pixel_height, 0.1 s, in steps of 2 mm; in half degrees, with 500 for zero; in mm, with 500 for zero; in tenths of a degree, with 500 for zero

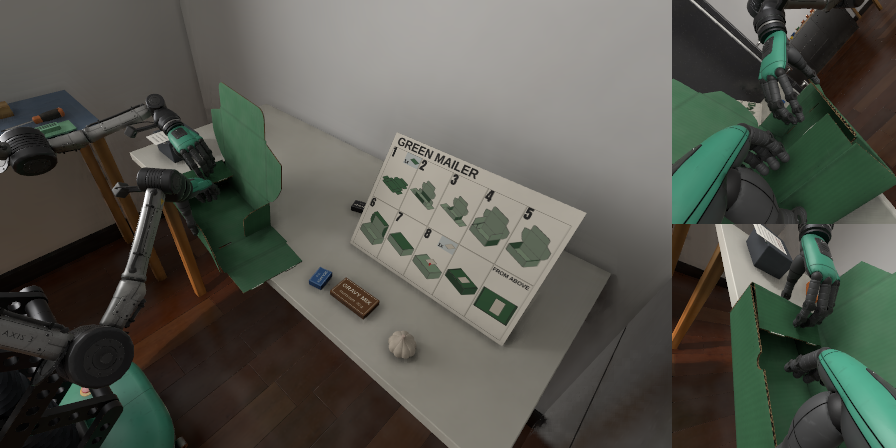R -343 608 725, 12 99 9, -5 -8 100, 96, tips 15 -11 123, 21 105 124, 4 106 125, -13 107 122, -28 104 102. L -393 601 899, 35 92 -16, -57 35 74, 52, tips 15 -14 125, 21 -81 125, 4 -81 125, -12 -80 122, -28 -82 109. Base. Camera 1477, 1 66 75, 100 -1 0

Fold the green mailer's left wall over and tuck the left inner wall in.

R199213434t500500500i500500500m500500500r500500500 L199174435505500504474t501480496i499512499m500506499r500505500l500505500 B500500500
